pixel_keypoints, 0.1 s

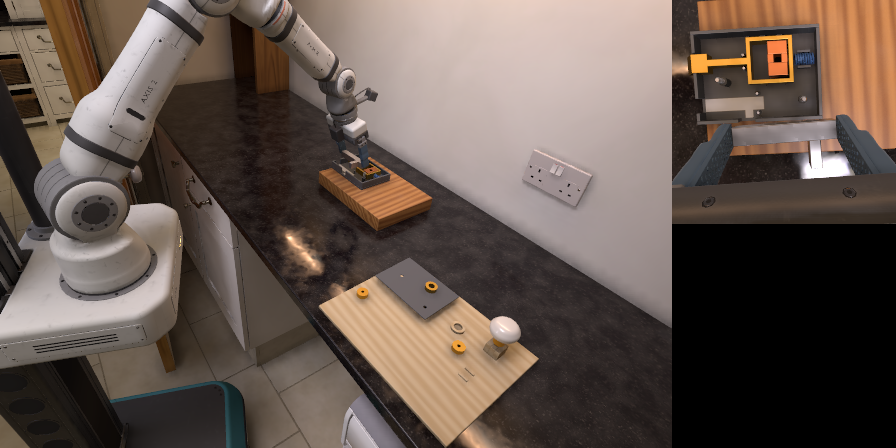R 48 -189 1083, 20 65 73, 60 51 -61, 87. Base. Camera 631, 7 -80 -60

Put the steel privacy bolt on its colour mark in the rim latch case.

R502335543501379534520397545 B500500500
